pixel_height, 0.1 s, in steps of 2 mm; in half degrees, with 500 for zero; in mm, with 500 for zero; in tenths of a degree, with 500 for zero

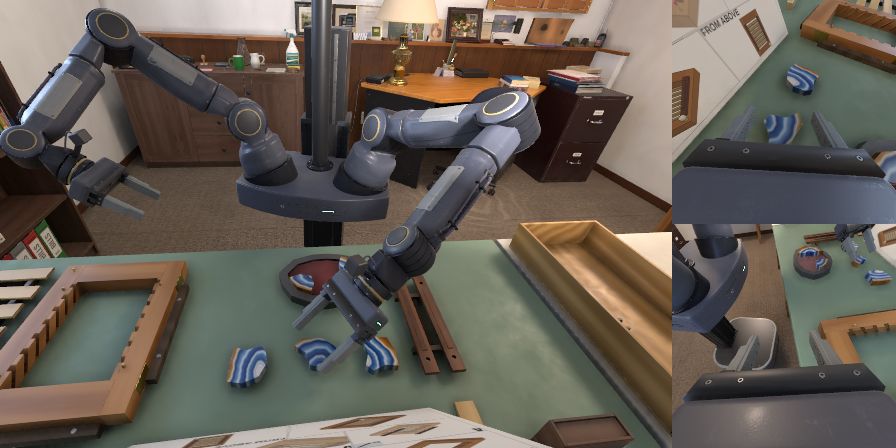R -404 389 592, 83 55 2, 3 -1 -100, 72. L -20 471 310, -70 58 -42, -51 0 86, 82. Base. Camera 1308, 2 59 81, 100 -4 0

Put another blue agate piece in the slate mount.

L310347413500500500500 B500500500
